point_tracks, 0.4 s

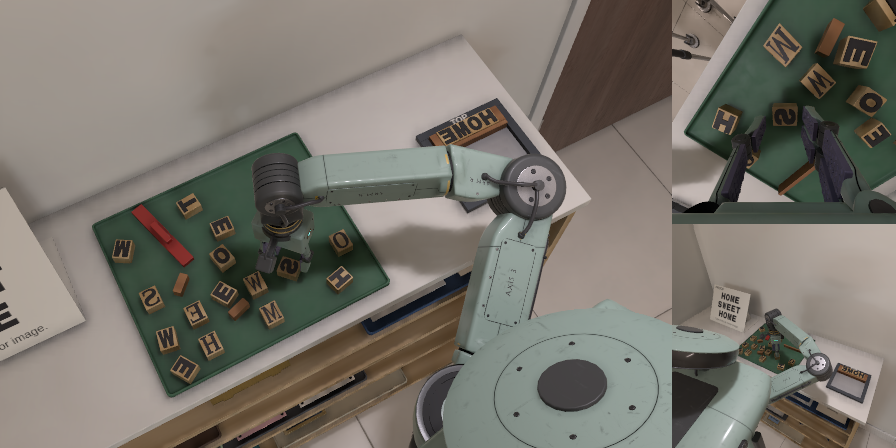R -80 57 1276, 1 46 89, -94 -30 17, 46. Base. Camera 1226, -1 -45 -89
0: (282.6, 224.6, 1.170)
1: (305.9, 262.9, 1.271)
2: (269.6, 250.8, 1.282)
base: (0.000, 0.000, 0.000)

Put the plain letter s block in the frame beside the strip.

0: (281.9, 227.4, 1.180)
1: (305.0, 265.2, 1.281)
2: (268.9, 253.4, 1.292)
